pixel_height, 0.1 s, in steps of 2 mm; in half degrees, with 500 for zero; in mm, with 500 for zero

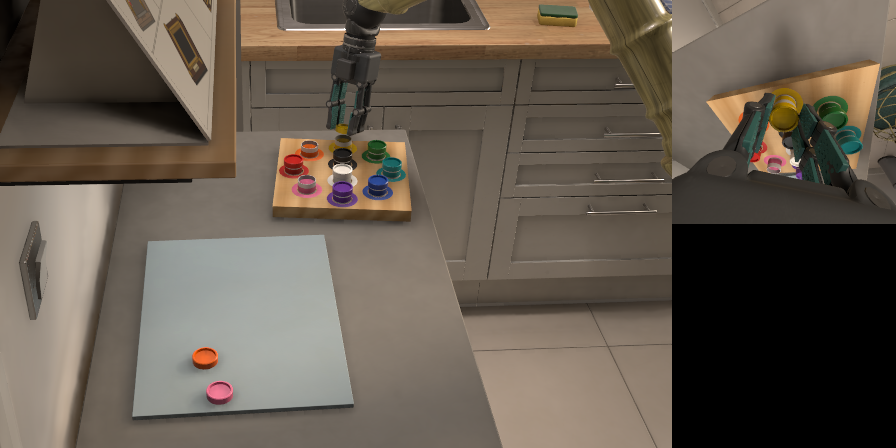R 50 892 1668, -12 97 -21, 85 -1 -52, 35. Camera 1833, 2 56 83, 100 -3 0

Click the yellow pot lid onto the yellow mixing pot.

R345121470500500500466
